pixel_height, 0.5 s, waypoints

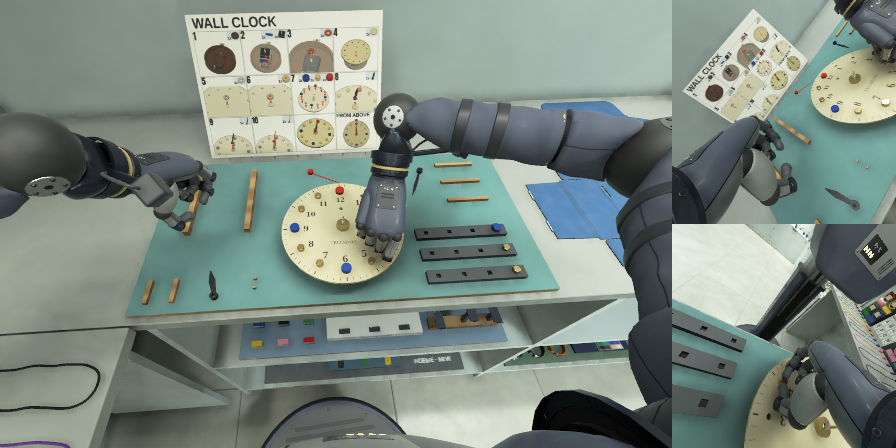R 90 472 300, 0 100 0, -18 0 -98, 2, tips 18 34 106, 18 57 108, 7 45 63, -11 43 56, -22 42 51. L -220 379 306, 0 100 0, -36 0 -93, 11, tips 17 -29 107, 18 -65 108, 7 -44 74, -10 -41 66, -21 -39 60. Camera 518, 0 80 60, 100 0 0

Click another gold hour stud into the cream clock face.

R405236062500504500509t500493500i500507500m500500502r500499501l501499501 L197211139500500500501t501500500i500500500m500500500r500500500l500500500
